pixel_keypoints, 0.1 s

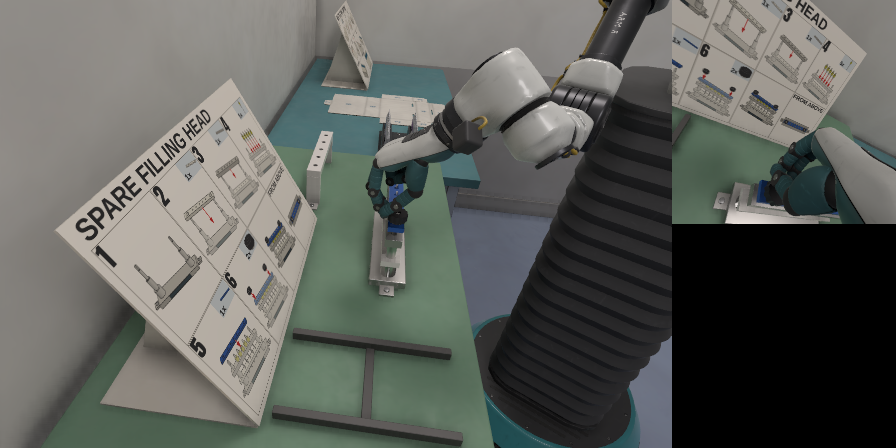R 86 -20 604, -5 81 58, -90 -28 32, 0, tips 30 56 114, 22 58 124, 5 57 123, -10 43 56, -22 41 51. Base. Camera 470, 6 -81 -59

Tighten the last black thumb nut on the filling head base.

R572368498566482498554477498t492505498i499488495m500490495r500500501l501500501 B500500500
